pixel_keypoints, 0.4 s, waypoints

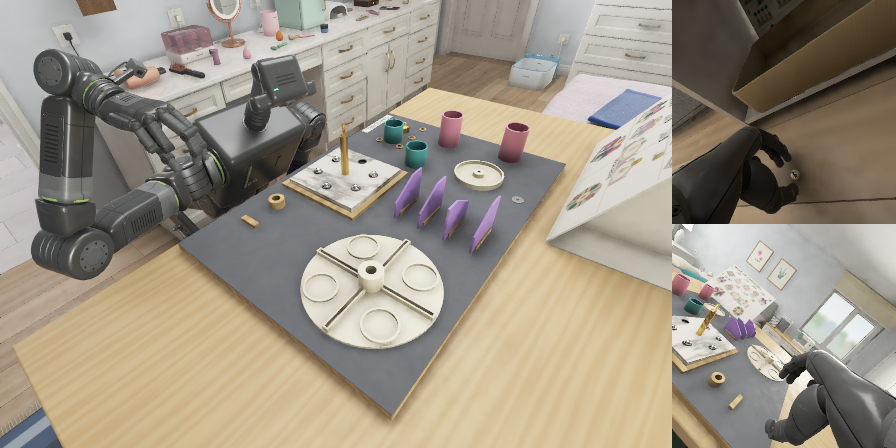R -252 -107 606, 46 79 41, 77 -13 -62, 58, tips 15 10 124, 24 83 126, 7 83 126, -10 41 66, -22 40 59. L 78 272 1667, 3 75 66, -94 -21 28, 30, tips 15 -24 125, 24 -69 125, 6 -69 126, -10 -40 66, -21 -39 59. Base. Camera 1341, -5 -75 -66

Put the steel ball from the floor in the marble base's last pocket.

R301303499338412502363394496t500500500i500500500m500500500r500500500l500500500 L516564506513588505520591507t500494500i500504501m500506500r500500500l501500500 B500500500
